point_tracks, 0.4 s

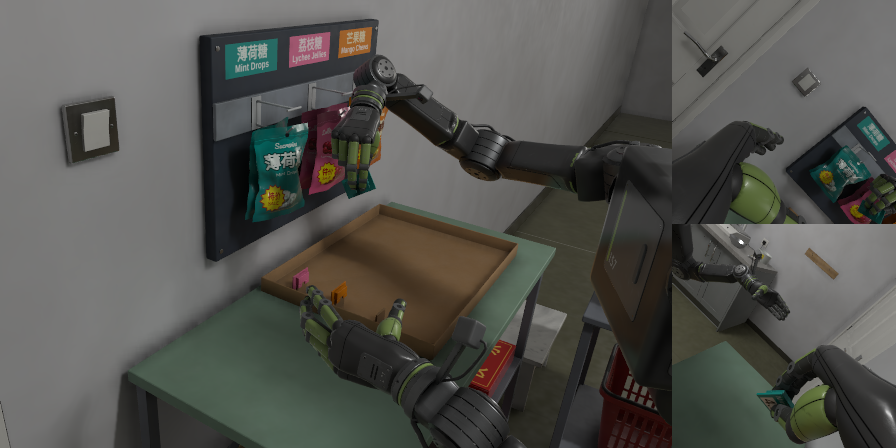R 42 -76 1067, -10 98 18, -26 15 -95, 4, tips 15 37 123, 23 56 125, 6 56 125, -10 43 56, -22 41 51. L 26 101 770, -6 -44 90, 98 12 12, 96, tips 15 12 123, 21 -106 124, 4 -106 125, -13 -107 122, -28 -104 102. Base. Camera 699, 6 -91 -41
0: (365.7, 114.0, 1.046)
1: (359.9, 180.6, 1.079)
2: (356.9, 181.7, 1.056)
3: (0.015, 0.037, 0.123)
4: (0.023, 0.056, 0.125)
5: (0.006, 0.056, 0.125)
6: (-0.010, 0.043, 0.056)
7: (-0.022, 0.041, 0.051)
10: (364.5, 359.7, 0.662)
11: (398.2, 305.2, 0.777)
12: (311.0, 295.8, 0.763)
13: (0.015, 0.012, 0.123)
14: (0.021, -0.106, 0.124)
15: (0.004, -0.106, 0.125)
16: (-0.013, -0.107, 0.122)
17: (-0.028, -0.104, 0.102)
base: (0.000, 0.000, 0.000)

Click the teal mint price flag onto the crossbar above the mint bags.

0: (339.7, 76.3, 0.994)
1: (345.0, 144.5, 1.046)
2: (337.1, 146.8, 1.033)
3: (0.024, 0.087, 0.085)
4: (0.018, 0.027, 0.108)
5: (0.003, 0.028, 0.106)
6: (-0.011, 0.043, 0.056)
7: (-0.021, 0.041, 0.052)
10: (364.4, 359.9, 0.662)
11: (398.1, 305.4, 0.777)
12: (310.9, 295.9, 0.762)
